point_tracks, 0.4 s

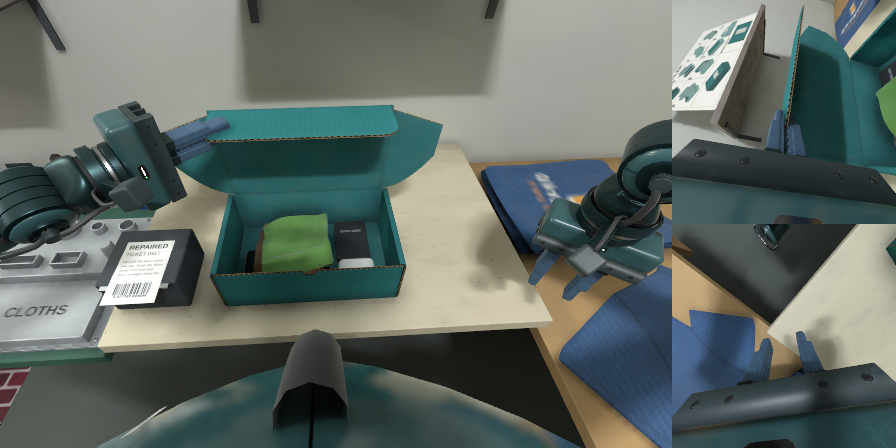R 303 82 455, 0 67 74, -84 -41 37, 34. L -152 -123 424, 72 -50 48, 0 69 72, 3. Base. Head -3 48. Camera 496, 0 -67 -74
0: (605.4, 224.5, 0.366)
1: (573.8, 291.0, 0.445)
2: (531.9, 272.7, 0.465)
10: (122.3, 167.1, 0.366)
11: (220.1, 136.1, 0.432)
12: (215.6, 120.5, 0.415)
base: (0.000, 0.000, 0.000)
head: (-0.053, 0.838)

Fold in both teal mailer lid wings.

0: (605.4, 224.5, 0.366)
1: (573.9, 291.0, 0.445)
2: (532.0, 272.7, 0.465)
10: (133.1, 183.2, 0.387)
11: (223.1, 144.1, 0.446)
12: (217.3, 127.9, 0.422)
